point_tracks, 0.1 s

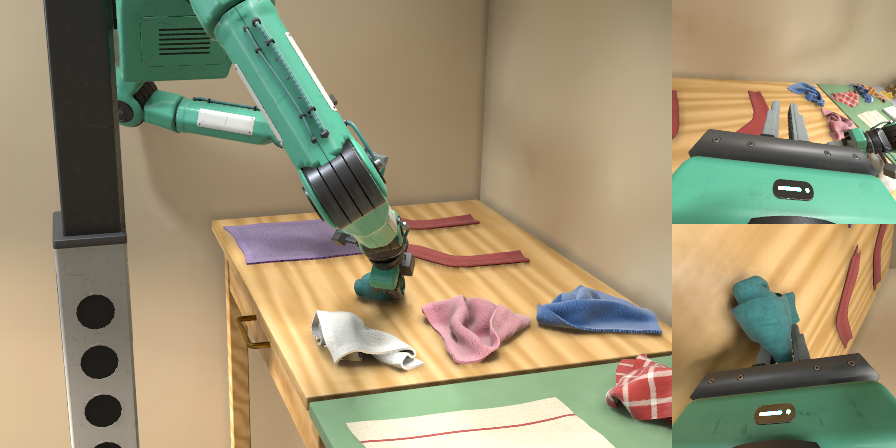R 118 119 1902, 21 51 83, 23 -85 46, 21. L 94 -134 2071, 93 29 -22, -26 10 -96, 13. Base. Camera 846, 0 -95 -30
0: (386.0, 254.7, 1.802)
1: (394.1, 294.1, 1.893)
2: (398.3, 275.5, 1.912)
10: (326.6, 143.5, 2.097)
11: (377.9, 159.3, 2.055)
12: (381.3, 158.7, 2.087)
base: (0.000, 0.000, 0.000)

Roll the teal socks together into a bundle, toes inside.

0: (385.7, 252.9, 1.807)
1: (393.5, 293.5, 1.896)
2: (398.0, 273.9, 1.916)
10: (326.6, 143.6, 2.097)
11: (378.0, 159.4, 2.055)
12: (381.4, 158.8, 2.087)
